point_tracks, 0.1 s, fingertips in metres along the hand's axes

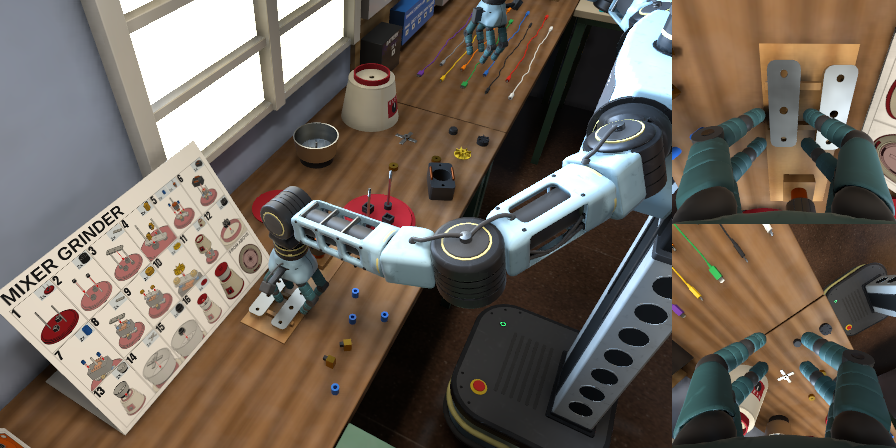R 384 -449 1322, 0 71 70, 44 63 -64, 36, tips 19 -26 131, 19 26 131, -19 26 131, -19 -26 131. L -76 138 972, 1 71 70, -87 -34 35, 39, tips 19 28 131, 19 -28 131, -19 -28 131, -19 28 131. Base. Camera 815, 0 -71 -70
0: (491.2, 5.1, 1.237)
1: (474.9, 47.3, 1.339)
2: (488.2, 56.0, 1.304)
3 thumb: (0.019, -0.026, 0.131)
4 index: (0.019, 0.026, 0.131)
5 middle: (-0.019, 0.026, 0.131)
6 ring: (-0.019, -0.026, 0.131)
10: (291.3, 253.1, 0.887)
11: (282.8, 288.9, 0.982)
12: (308.7, 300.8, 0.961)
13 thumb: (0.019, 0.028, 0.131)
14 index: (0.019, -0.028, 0.131)
15 middle: (-0.019, -0.028, 0.131)
16 ring: (-0.019, 0.028, 0.131)
base: (0.000, 0.000, 0.000)

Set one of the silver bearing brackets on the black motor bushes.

0: (491.3, 5.1, 1.237)
1: (474.9, 47.3, 1.340)
2: (488.3, 56.0, 1.304)
10: (292.3, 256.7, 0.894)
11: (283.6, 291.8, 0.989)
12: (309.5, 303.8, 0.968)
13 thumb: (0.019, 0.027, 0.131)
14 index: (0.019, -0.027, 0.131)
15 middle: (-0.019, -0.027, 0.131)
16 ring: (-0.019, 0.027, 0.131)
